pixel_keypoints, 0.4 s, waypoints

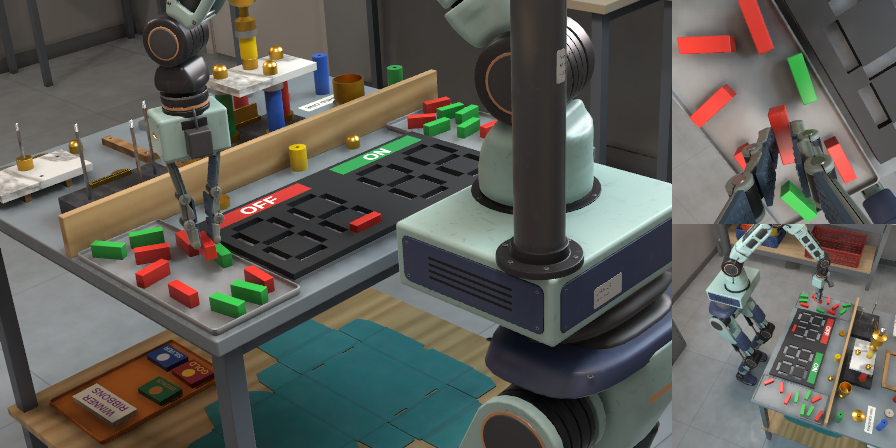R -186 9 1565, 7 90 43, 91 -24 35, 15. Base. Camera 750, -8 -90 -43

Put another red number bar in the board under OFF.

R449343541449463539466454540
